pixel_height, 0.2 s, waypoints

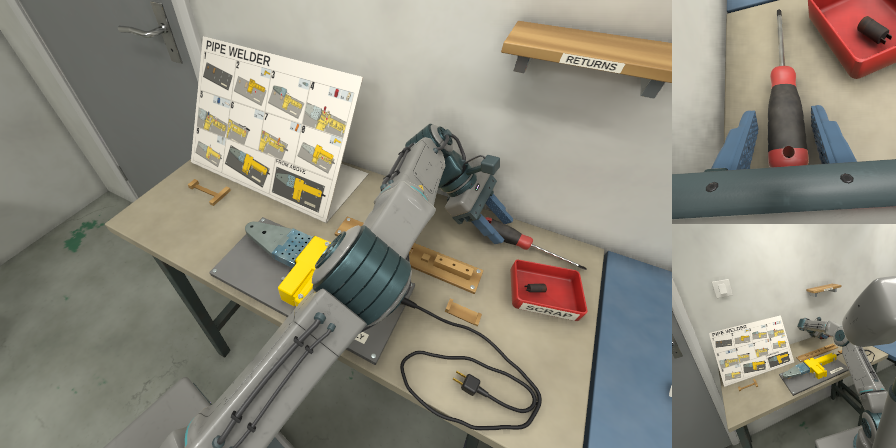R 316 554 483, 68 63 -37, -55 12 -83, 47. Camera 567, -2 74 67, 100 3 0

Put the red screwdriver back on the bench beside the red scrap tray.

R500221028
